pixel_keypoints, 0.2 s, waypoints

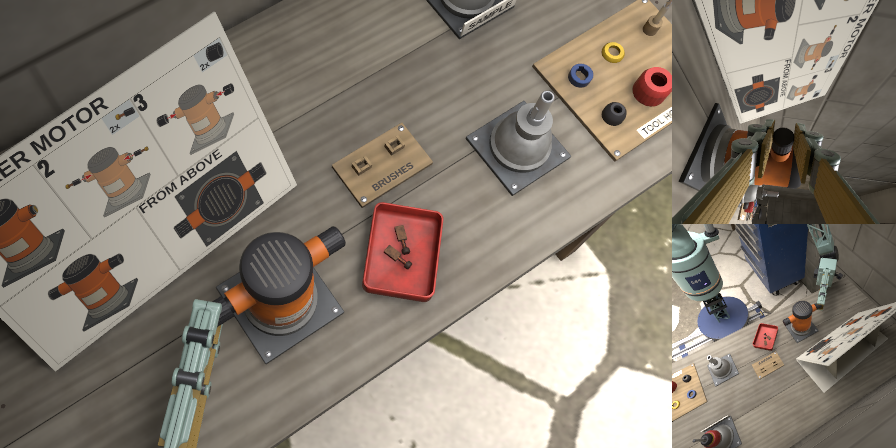R -158 123 945, 17 -92 34, 3 -34 -94, 29. Base. Camera 1059, 4 -35 -94

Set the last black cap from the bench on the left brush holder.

R347798499372656505367640495 B500500500
